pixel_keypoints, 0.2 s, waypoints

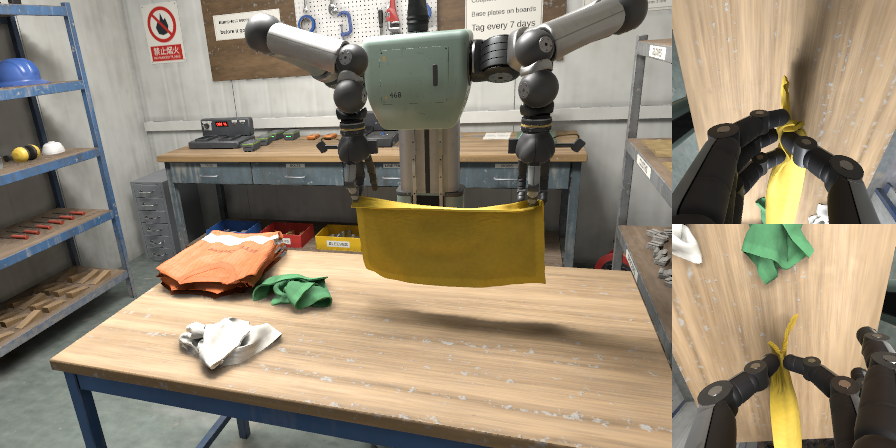R 52 -73 1264, 8 94 33, 33 -34 88, 2, tips 0 -13 144, 23 78 145, 0 7 143, -23 78 145. L 427 -56 1128, 7 94 33, -33 34 -88, 2, tips 0 6 142, 23 -4 144, 0 -13 147, -23 -4 144. Base. Camera 1449, -8 -94 -33

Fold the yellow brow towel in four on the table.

R517381500519455503520453497t500514494i500500500m500485493r500500500 L697379500694462503694459497t500490495i500501499m500512496r500501499 B500500500
